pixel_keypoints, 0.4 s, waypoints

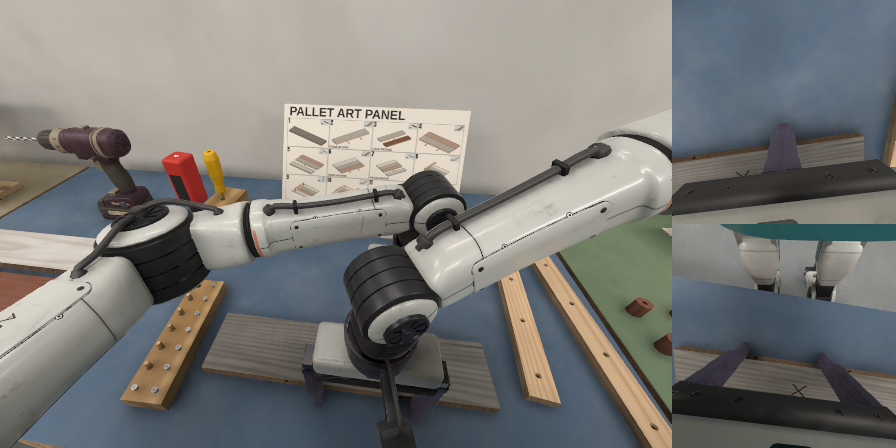R 44 254 383, 1 77 64, -99 -8 10, 128. L 111 173 479, 0 76 65, 99 8 -10, 0. Base. Head 0 40. Camera 453, 0 -77 -64

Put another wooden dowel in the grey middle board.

R537719479585784483477760485 L574554466575622472551618478 B500500500 E500500
